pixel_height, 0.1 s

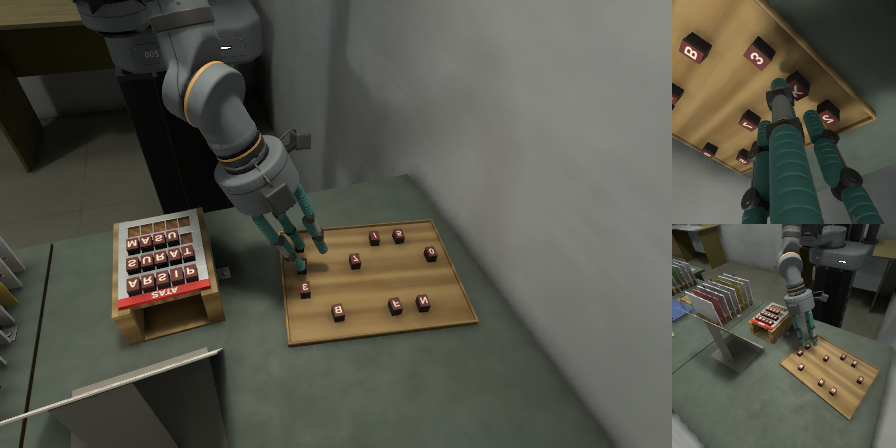R -23 509 439, 39 92 1, -92 39 -6, 38. Camera 562, 4 71 70, 100 -5 0

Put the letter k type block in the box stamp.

R305252046501499499500
